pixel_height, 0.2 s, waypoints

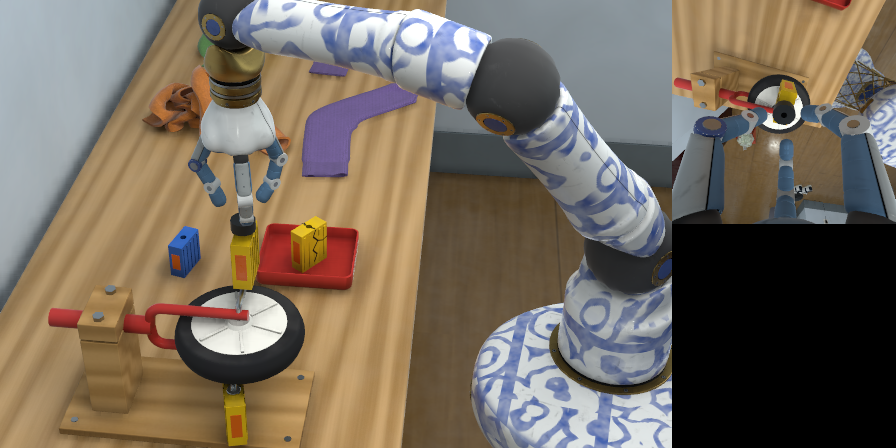R -116 785 1137, 0 100 1, 93 1 -38, 44, tips 0 -30 146, 28 14 146, -23 17 146. Base. Camera 1091, 0 58 81, 100 0 0

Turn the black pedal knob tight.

R252180338500501500534t500481500i516511500m481508501 B500500500
